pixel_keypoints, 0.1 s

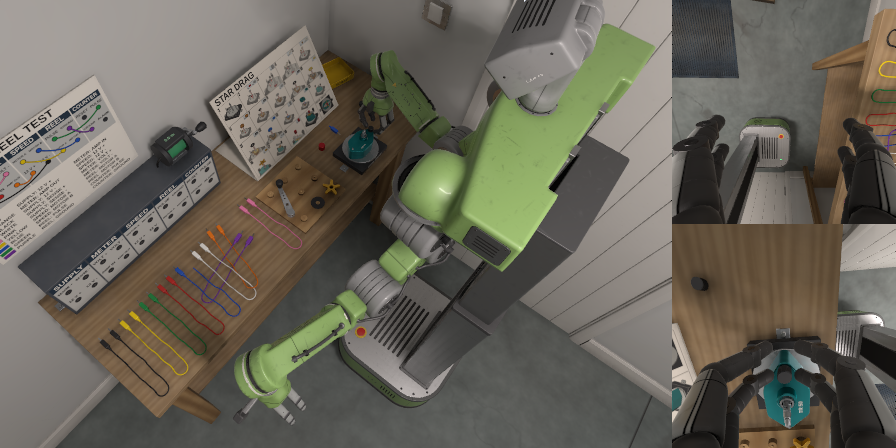R 127 -328 1567, -4 46 89, 75 60 -27, 23, tips 18 -20 147, 18 19 147, -18 20 146, -18 -20 146. L -144 374 1062, -5 46 89, -79 -57 25, 126, tips 18 74 147, 18 -74 147, -18 -74 147, -18 74 147. Base. Camera 1309, 4 -47 -88

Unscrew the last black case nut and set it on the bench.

R544315498537347499540358497t500502500i500498500m500499500r500502500 L431735500 B500500500
